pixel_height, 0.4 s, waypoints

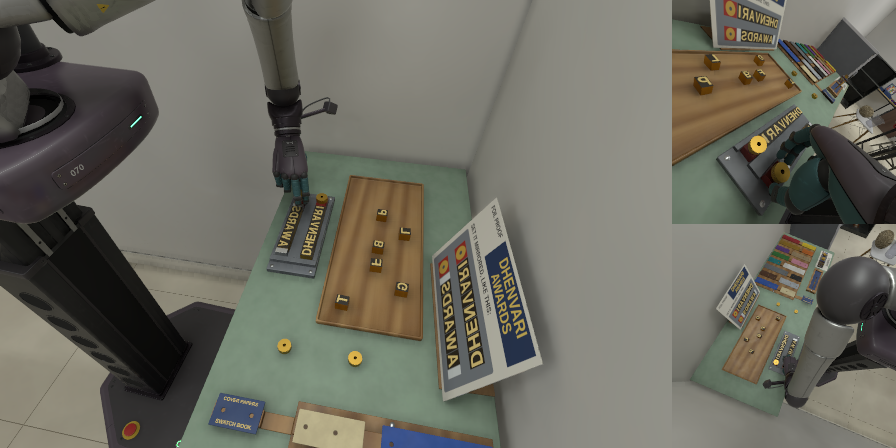R -79 559 620, 1 100 0, 15 0 -99, 33, tips 15 23 124, 24 71 125, 7 71 126, -10 40 61, -22 39 55. Base. Camera 610, 1 73 68, 100 -1 0

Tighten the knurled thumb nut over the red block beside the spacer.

R300192051499391500498t500501500i500499501m500499500r500500503l500500503 B500500500
